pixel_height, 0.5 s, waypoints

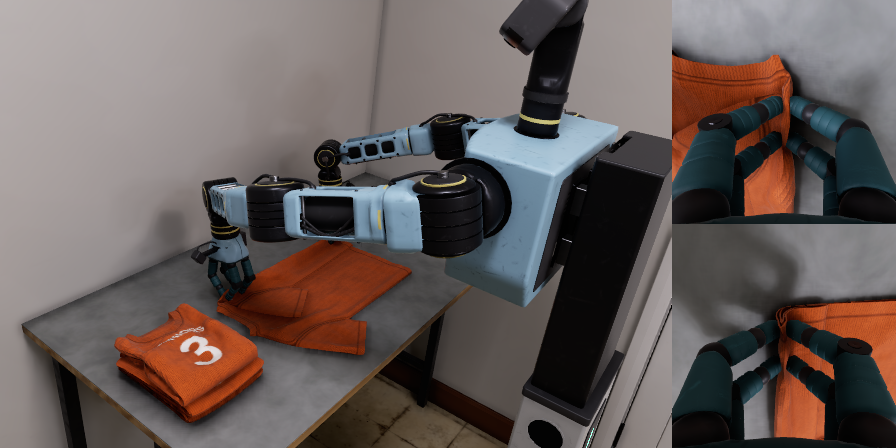R 47 717 1340, 12 99 -10, 78 -15 -61, 1, tips 18 -9 129, 19 8 129, -19 8 129, -19 -8 129. L -170 717 1059, 11 99 -9, -79 15 60, 0, tips 19 9 129, 19 -7 129, -19 -8 129, -19 8 129. Base. Camera 747, 3 45 89, 100 -8 0

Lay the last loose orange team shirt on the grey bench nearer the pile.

R331235029502500503499t500520489i500470480m500470480r500529480 L230290028501500502500t500479488i500531478m500531478r500469478 B500500500
